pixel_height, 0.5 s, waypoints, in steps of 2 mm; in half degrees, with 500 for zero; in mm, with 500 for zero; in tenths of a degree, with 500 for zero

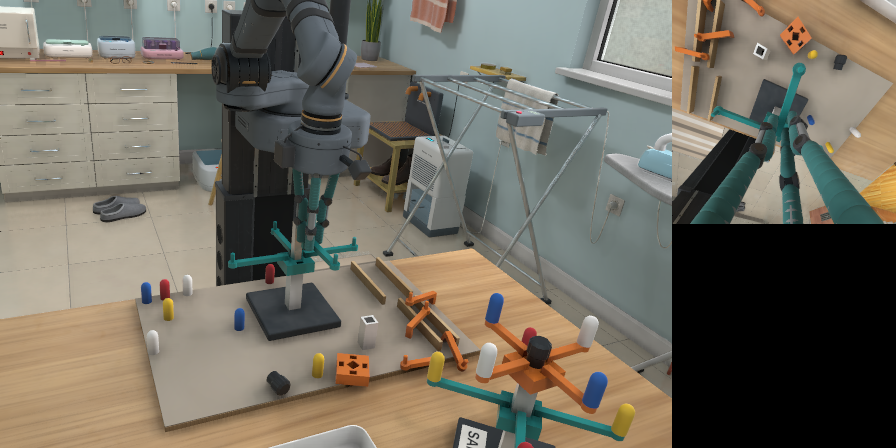R -6 440 868, -2 100 4, 2 4 -100, 18. Base. Camera 1467, 4 43 90, 100 -9 0

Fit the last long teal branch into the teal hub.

R303248499499513502491 B500500500
